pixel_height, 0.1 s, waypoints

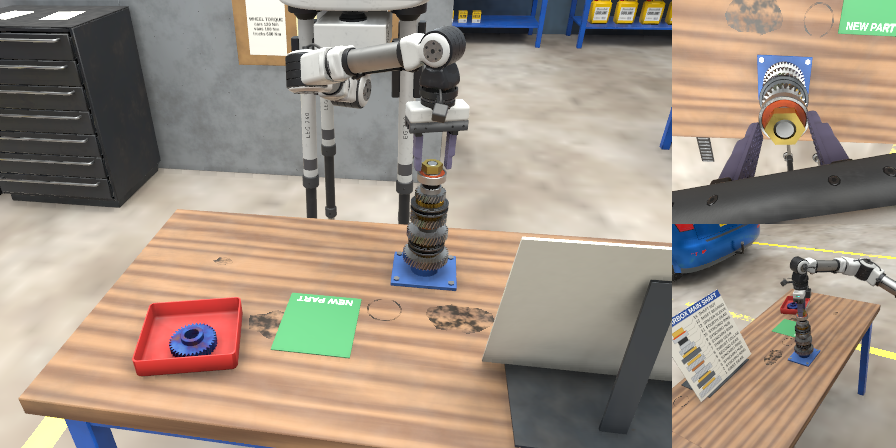R 181 459 977, 0 100 0, -99 0 -10, 50. Base. Camera 726, -1 52 85, 100 2 0

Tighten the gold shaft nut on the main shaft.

R432162267501442500500 B500500500
